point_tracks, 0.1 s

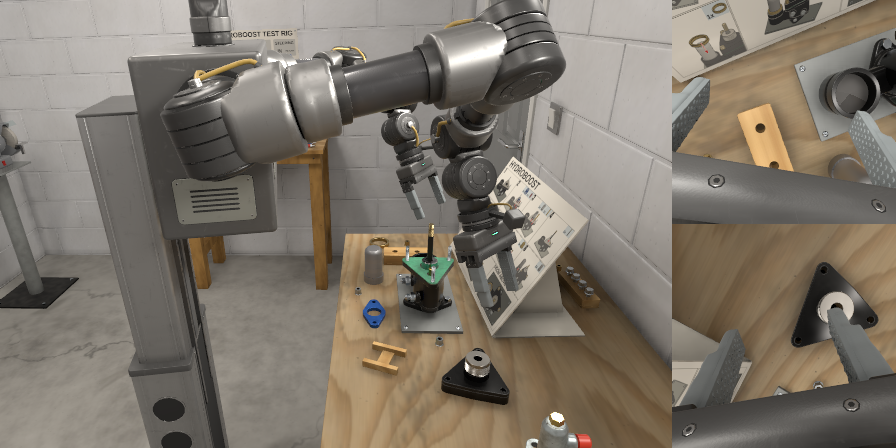R 288 120 834, 28 95 9, -78 29 -56, 66. L 239 -45 1195, 39 91 12, -59 35 -73, 110. Base. Camera 630, -3 -91 -41
0: (480.6, 226.0, 0.823)
1: (511.8, 282.1, 0.858)
2: (483.3, 300.0, 0.809)
10: (412.0, 161.3, 1.180)
11: (417.6, 213.9, 1.147)
12: (440.4, 197.5, 1.242)
base: (0.000, 0.000, 0.000)

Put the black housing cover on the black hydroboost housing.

0: (477.4, 243.7, 0.829)
1: (508.3, 304.1, 0.849)
2: (468.8, 316.4, 0.819)
10: (410.5, 156.3, 1.218)
11: (419.9, 206.9, 1.188)
12: (435.0, 190.4, 1.292)
